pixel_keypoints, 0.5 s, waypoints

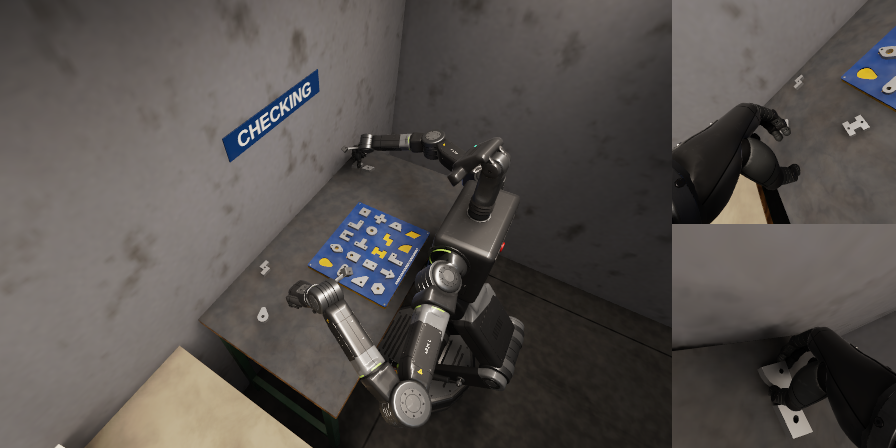R 109 -311 1819, 3 65 76, -22 -74 64, 34, tips 15 21 125, 24 71 125, 6 69 125, -10 40 66, -21 39 59. L -86 244 1089, 3 65 76, 73 50 -46, 44, tips 15 -17 124, 24 -76 125, 7 -76 125, -10 -40 66, -21 -39 59. Base. Camera 2050, -3 -65 -76

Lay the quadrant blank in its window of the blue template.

R522376483523409487520402480t502523493i499486497m500489496r500500494l501501495 L467587500477625502465609498t500501500m500500500r500500500l500500500 B500500500
